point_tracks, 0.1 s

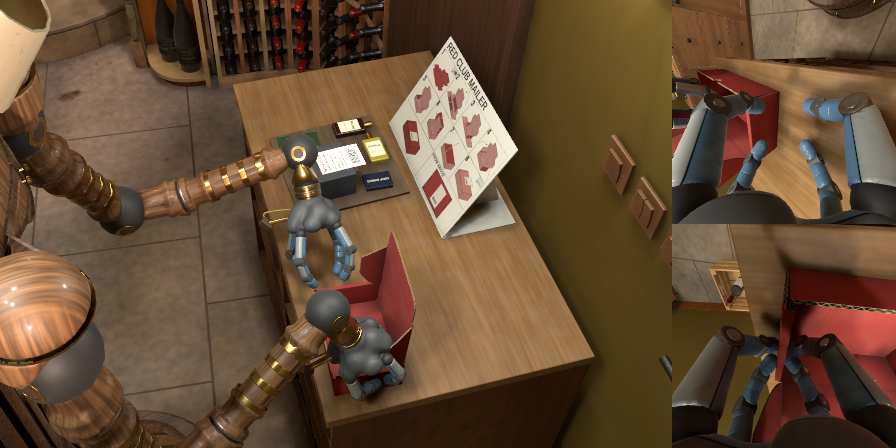R 92 309 1672, 38 54 75, 42 -83 38, 12, tips 0 -22 173, 13 2 172, 1 10 173, -20 -5 173. L -25 114 1837, 20 97 16, -83 8 56, 79, tips 0 49 179, 49 0 179, 0 -49 179, -49 0 179. Base. Camera 2329, 0 -64 -77
0: (359.0, 348.3, 1.582)
1: (376.5, 379.8, 1.666)
2: (382.8, 365.8, 1.679)
3: (0.000, -0.022, 0.173)
4: (0.013, 0.002, 0.172)
5: (0.001, 0.010, 0.173)
6: (-0.020, -0.005, 0.173)
10: (313.5, 222.1, 1.818)
11: (306.5, 274.2, 1.865)
12: (342.3, 272.3, 1.809)
13: (0.000, 0.049, 0.179)
14: (0.049, 0.000, 0.179)
15: (0.000, -0.049, 0.179)
16: (-0.049, 0.000, 0.179)
base: (0.000, 0.000, 0.000)

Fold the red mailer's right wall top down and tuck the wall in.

0: (358.8, 348.0, 1.583)
1: (377.5, 377.2, 1.669)
2: (381.5, 368.4, 1.677)
3: (0.000, -0.011, 0.167)
4: (-0.007, 0.000, 0.158)
5: (0.000, -0.010, 0.158)
6: (-0.001, 0.001, 0.160)
10: (313.4, 222.2, 1.818)
11: (306.6, 274.2, 1.865)
12: (342.2, 272.4, 1.810)
14: (0.050, 0.000, 0.179)
